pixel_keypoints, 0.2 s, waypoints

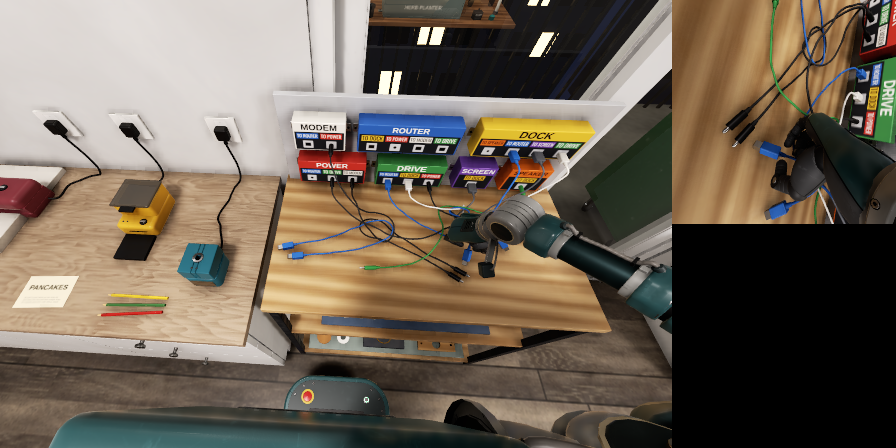R 347 61 714, 52 41 75, -73 -24 64, 11, tips 18 28 106, 17 66 108, 6 43 74, -10 40 66, -22 39 59. Base. Head 3 57. Camera 665, 0 -54 -84

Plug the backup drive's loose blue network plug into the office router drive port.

R623506502635535506626532499t500505500i501495500m500500500r500500499l501500499 E499500
